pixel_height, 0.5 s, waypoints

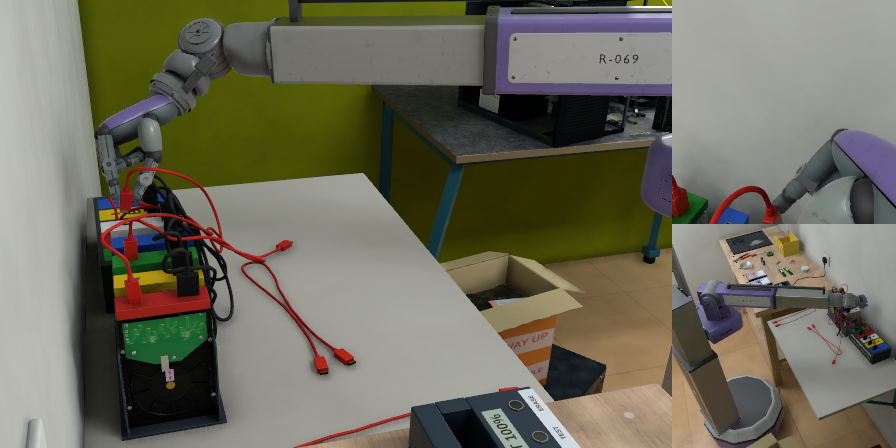R -261 395 918, 7 84 -54, -95 -10 -28, 0, tips 15 38 122, 17 63 122, 7 33 70, -8 29 64, -17 31 57. Base. Camera 604, 1 43 90, 100 -2 0

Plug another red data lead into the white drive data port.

R127195202500500500500t503507498i499493499m500500501r499500499l501500501 B500500500
